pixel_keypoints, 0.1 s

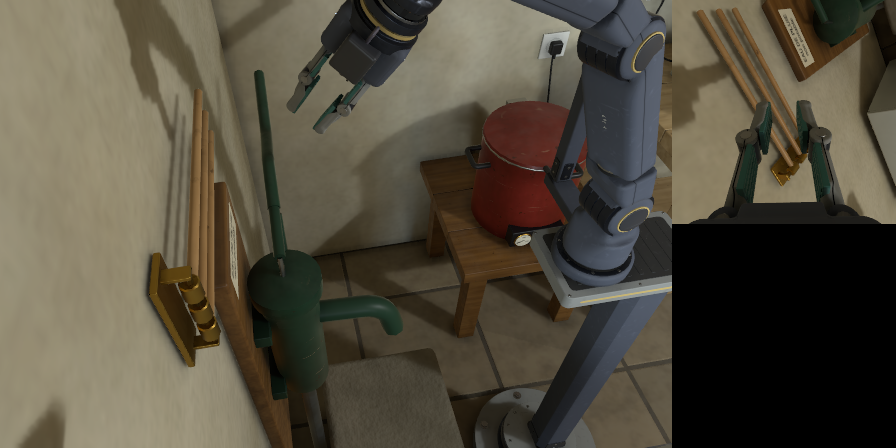R -24 -125 582, -50 43 75, 78 60 18, 24. Camera 1763, -6 -67 -74

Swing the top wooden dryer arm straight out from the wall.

R518209501430301478463339493
